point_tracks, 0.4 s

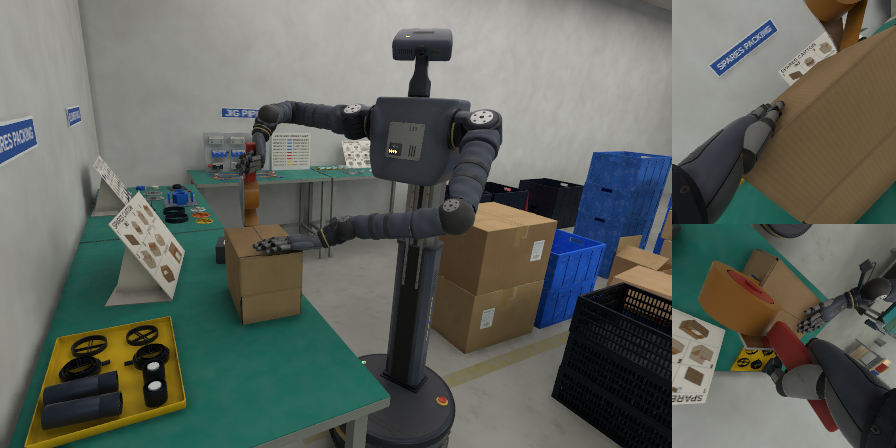R -319 -174 1188, -76 49 -42, 55 83 -3, 0, tips 41 63 102, 20 38 75, 5 40 73, -10 38 59, -22 38 54. L -154 124 1142, -50 84 22, 86 44 26, 29, tips 55 -104 75, 27 -143 97, 5 -154 102, -17 -145 97, -40 -123 85. Base. Camera 625, 5 -95 -30
0: (265.6, 151.9, 1.239)
1: (231.8, 165.0, 1.189)
2: (235.2, 170.2, 1.188)
3: (0.041, 0.063, 0.102)
4: (0.020, 0.038, 0.075)
5: (0.005, 0.040, 0.073)
6: (-0.010, 0.038, 0.059)
7: (-0.022, 0.038, 0.054)
10: (303.1, 230.8, 1.116)
11: (291.4, 267.3, 1.149)
12: (276.8, 260.5, 1.136)
13: (0.055, -0.104, 0.075)
14: (0.027, -0.143, 0.097)
15: (0.005, -0.154, 0.102)
16: (-0.017, -0.145, 0.097)
17: (-0.040, -0.123, 0.085)
base: (0.000, 0.000, 0.000)

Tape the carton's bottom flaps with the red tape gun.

0: (267.2, 149.6, 1.217)
1: (232.7, 163.3, 1.171)
2: (236.2, 168.7, 1.171)
3: (0.034, 0.074, 0.097)
4: (0.020, 0.043, 0.053)
5: (0.007, 0.041, 0.053)
7: (-0.021, 0.038, 0.054)
10: (302.6, 233.6, 1.118)
11: (291.9, 270.3, 1.150)
12: (277.2, 263.9, 1.138)
13: (0.058, -0.102, 0.076)
14: (0.027, -0.142, 0.099)
15: (0.005, -0.150, 0.105)
16: (-0.016, -0.142, 0.101)
17: (-0.040, -0.122, 0.085)
